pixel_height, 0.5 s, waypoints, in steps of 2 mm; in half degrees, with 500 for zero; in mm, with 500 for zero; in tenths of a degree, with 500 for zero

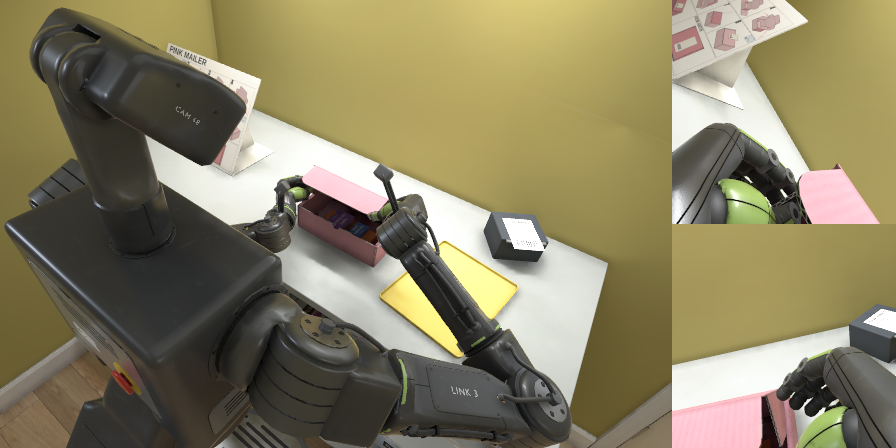R 145 544 658, -38 65 66, 85 -5 53, 54, tips 15 12 124, 21 81 125, 4 81 126, -13 82 122, -28 84 109. L -19 619 837, 74 14 66, 67 0 -75, 0, tips 19 -42 123, 22 -56 126, 4 -55 125, -13 -58 121, -27 -52 109. Base. Camera 1565, 4 67 74, 100 -7 0

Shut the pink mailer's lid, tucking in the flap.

R378196519469475486510t500496500i500503500m500504500r500503500l500505500 L312184473500500500500t502490496i499507498m500504498r500501500l499499500 B500500500
